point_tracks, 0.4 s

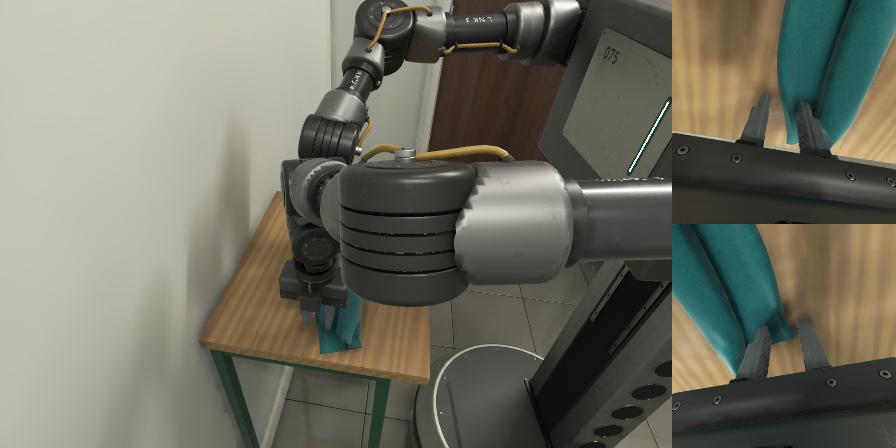R -22 91 788, 0 77 63, -98 -12 16, 31. L -32 171 690, 0 77 64, 98 13 -16, 30. Base. Camera 589, 0 -77 -63
0: (322.6, 222.2, 0.711)
1: (336.3, 269.4, 0.784)
2: (312.0, 265.9, 0.791)
10: (314.4, 272.4, 0.614)
11: (330.5, 320.8, 0.686)
12: (303.5, 316.2, 0.694)
base: (0.000, 0.000, 0.000)

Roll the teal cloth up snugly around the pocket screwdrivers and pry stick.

0: (326.6, 225.8, 0.715)
1: (336.9, 272.1, 0.788)
2: (318.3, 269.4, 0.794)
10: (319.0, 276.3, 0.618)
11: (331.5, 323.5, 0.691)
12: (310.6, 319.9, 0.697)
